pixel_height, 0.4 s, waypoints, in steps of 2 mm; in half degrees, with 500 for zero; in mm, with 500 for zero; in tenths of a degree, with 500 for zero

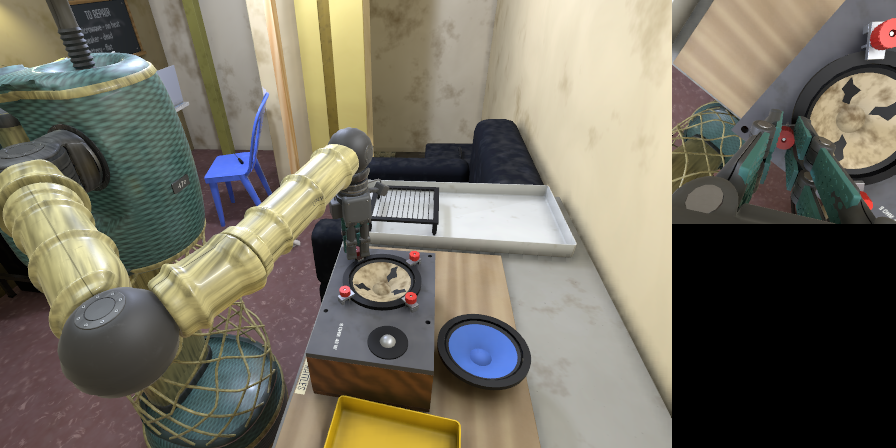R 4 517 673, 0 100 0, 23 0 -97, 16. Base. Camera 1551, -5 56 83, 100 8 0

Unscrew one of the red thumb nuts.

R355246517500406500484 B500500500
